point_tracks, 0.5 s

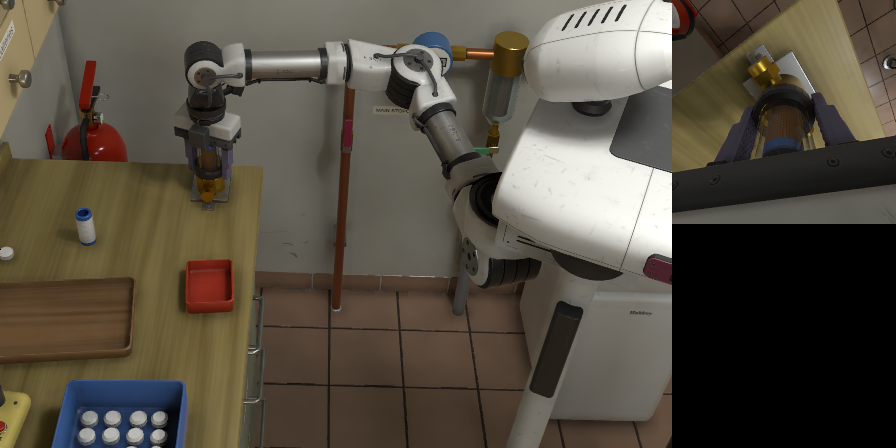R -235 -106 1704, -5 73 68, 94 26 -21, 58. Base. Camera 1142, 4 -73 -68
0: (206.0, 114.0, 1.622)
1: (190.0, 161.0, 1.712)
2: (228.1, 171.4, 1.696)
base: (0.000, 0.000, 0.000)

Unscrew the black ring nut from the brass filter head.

0: (206.0, 113.4, 1.621)
1: (194.5, 173.4, 1.685)
2: (223.0, 157.8, 1.722)
